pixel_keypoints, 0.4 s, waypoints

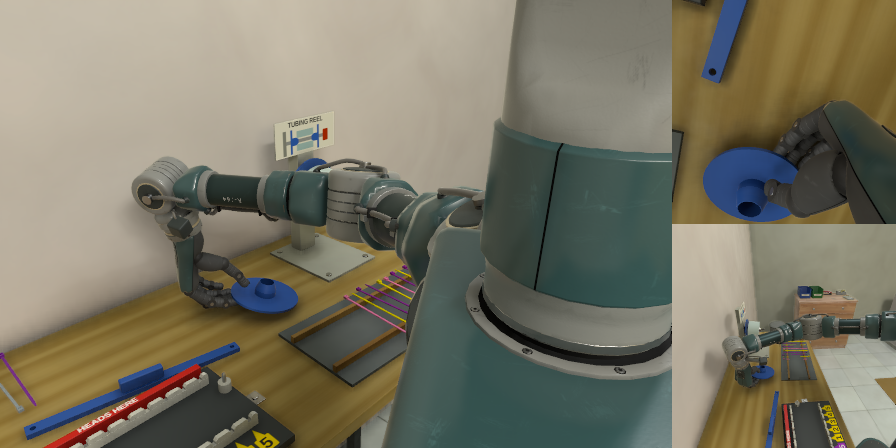R -173 115 910, 74 42 52, -55 83 12, 21, tips 15 29 125, 21 64 126, 4 65 125, -13 66 122, -28 67 109. Base. Camera 511, 0 -92 -40

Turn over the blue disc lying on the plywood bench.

R336563501402593502394611500t500509500i500491500m500492500r500492500l500492500 B500500500
